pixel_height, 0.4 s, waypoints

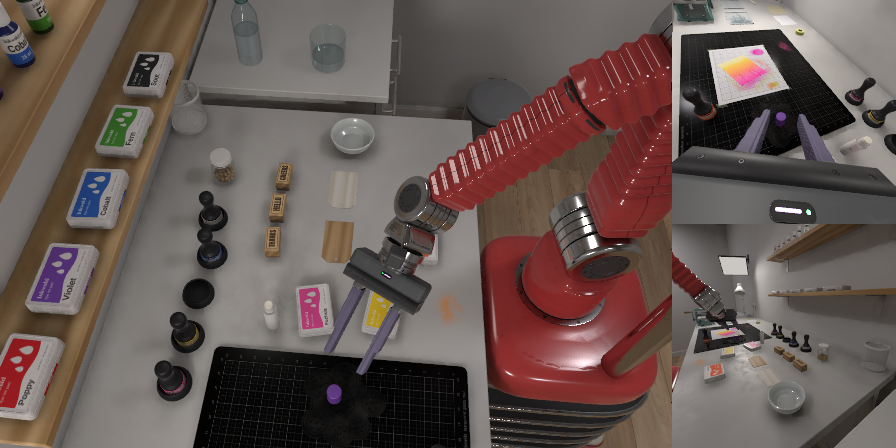R 13 868 323, -45 62 -65, -82 0 57, 51. Camera 975, -1 83 55, 100 1 0

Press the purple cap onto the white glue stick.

R344364090499500500500
